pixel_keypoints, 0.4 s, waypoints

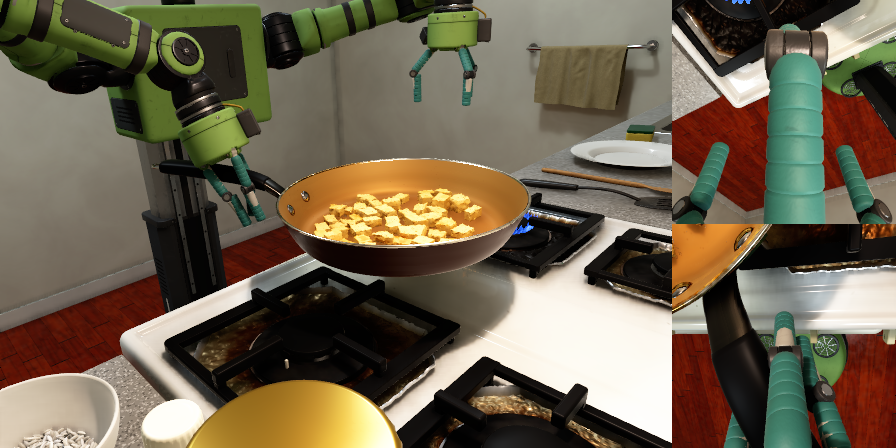R -118 -15 698, 42 88 23, -33 39 -86, 16. L 203 -217 864, 6 93 37, -72 29 -63, 102. Camera 350, -6 -93 -37

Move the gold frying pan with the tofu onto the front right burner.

R296399415349517398338527416 L614208503591323502630309502
